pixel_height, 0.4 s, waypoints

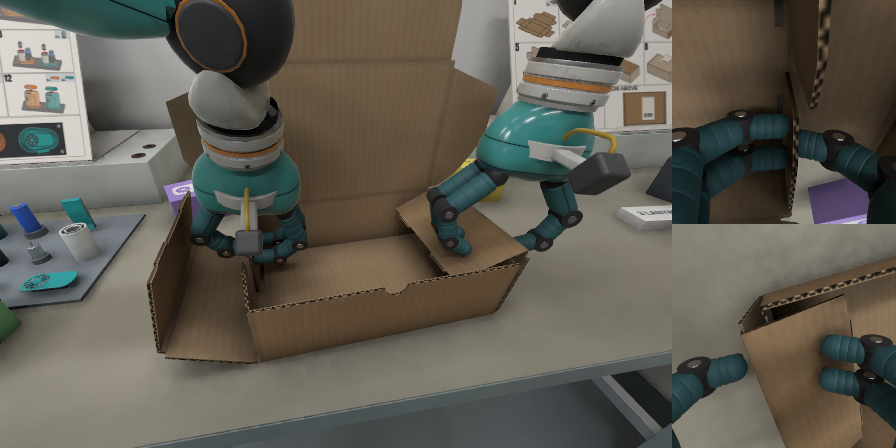R 159 190 242, -10 99 -1, -99 -10 -2, 46, tips 0 -33 130, 12 31 131, -12 30 129. L -92 213 263, -14 95 28, -98 -9 -19, 0, tips 0 12 129, 12 -4 130, -12 -3 129. Base. Head 0 33. Camera 253, 0 55 84, 100 0 0

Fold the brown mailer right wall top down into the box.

R475244057501478499501t500500500i500501500m500500502 L256252039495500500500t500483489i500514491m500514490 B500500500 E498497
